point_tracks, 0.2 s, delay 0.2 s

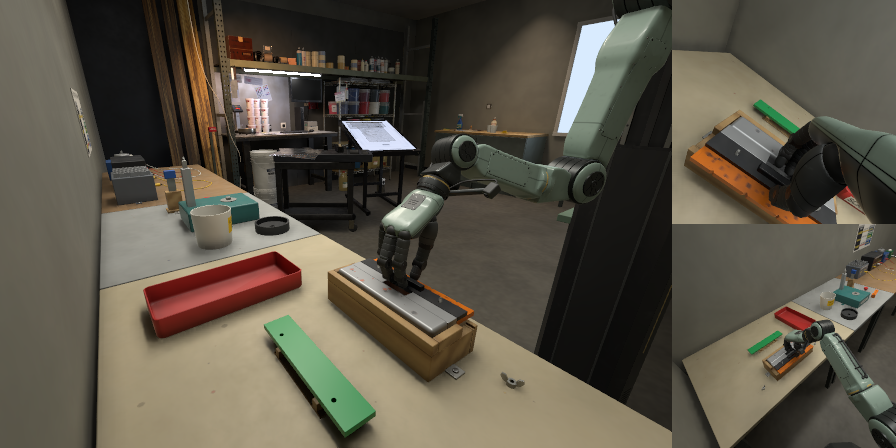R 139 99 607, -4 96 28, -81 13 -57, 26, tips 19 33 149, 31 79 150, 8 79 150, -14 48 79. Base. Camera 395, 0 -94 -34
0: (413.1, 214.5, 0.573)
1: (413.9, 271.2, 0.620)
2: (397.6, 276.5, 0.594)
3: (0.019, 0.033, 0.149)
4: (0.031, 0.079, 0.150)
5: (0.008, 0.079, 0.150)
6: (-0.014, 0.048, 0.079)
base: (0.000, 0.000, 0.000)

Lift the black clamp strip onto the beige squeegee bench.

0: (413.1, 214.5, 0.573)
1: (411.1, 272.1, 0.615)
2: (400.6, 275.5, 0.598)
3: (0.019, 0.042, 0.149)
4: (0.031, 0.070, 0.150)
5: (0.008, 0.070, 0.150)
